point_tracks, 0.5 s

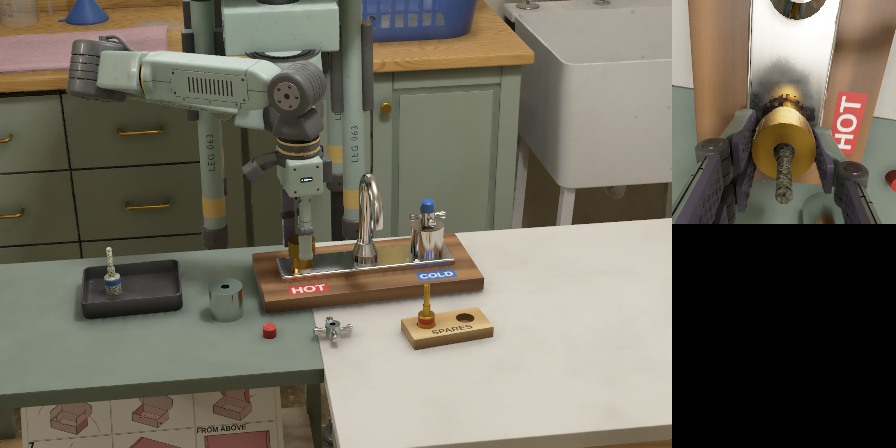R -53 26 1689, 1 90 43, 27 41 -87, 39. Camera 838, -2 -90 -44
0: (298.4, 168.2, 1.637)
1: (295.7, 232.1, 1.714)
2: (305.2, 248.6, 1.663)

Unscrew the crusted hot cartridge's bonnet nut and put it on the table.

0: (298.3, 167.9, 1.636)
1: (288.9, 234.5, 1.706)
2: (312.1, 245.4, 1.671)
